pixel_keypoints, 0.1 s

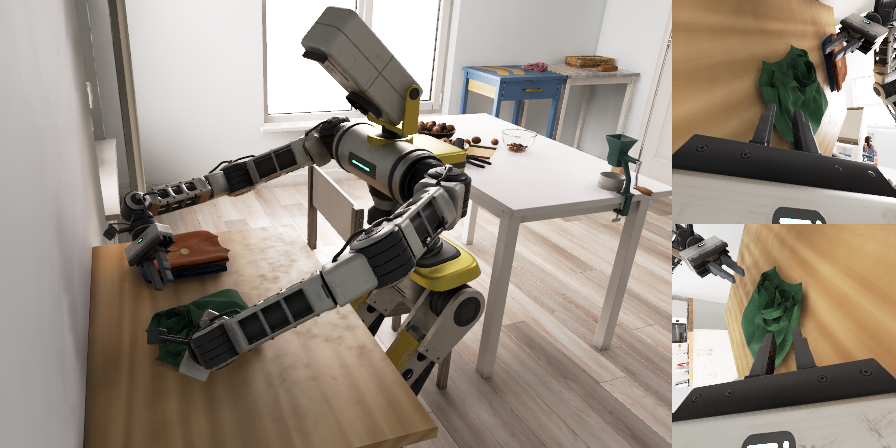R -388 128 1273, 43 81 -40, -75 57 33, 24. L -260 226 1062, -37 19 91, 35 -88 33, 24. Base. Camera 710, 3 -91 -41

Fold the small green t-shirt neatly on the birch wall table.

R312519497334576496320593499 L369676502364662502354695501 B500500500
